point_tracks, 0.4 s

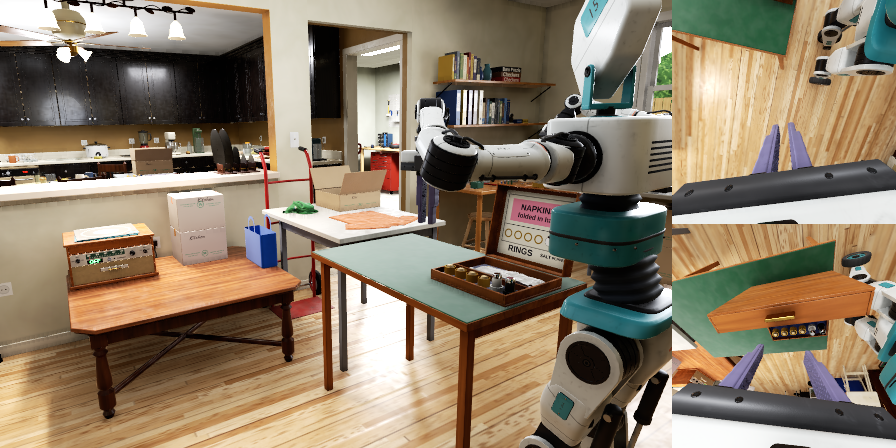R 740 -212 1663, -50 86 6, 21 19 -96, 74. L 226 -14 1124, 1 98 22, 79 12 -60, 16. Base. Camera 578, -2 -98 -21
0: (553.5, 136.9, 1.656)
1: (528.1, 164.5, 1.708)
2: (544.5, 166.3, 1.618)
10: (427.4, 169.0, 1.098)
11: (432.5, 218.2, 1.113)
12: (419.4, 216.6, 1.134)
base: (0.000, 0.000, 0.000)

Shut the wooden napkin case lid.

0: (558.2, 143.0, 1.692)
1: (530.8, 167.5, 1.725)
2: (550.6, 169.3, 1.639)
10: (427.5, 169.0, 1.098)
11: (432.6, 218.1, 1.113)
12: (419.5, 216.5, 1.134)
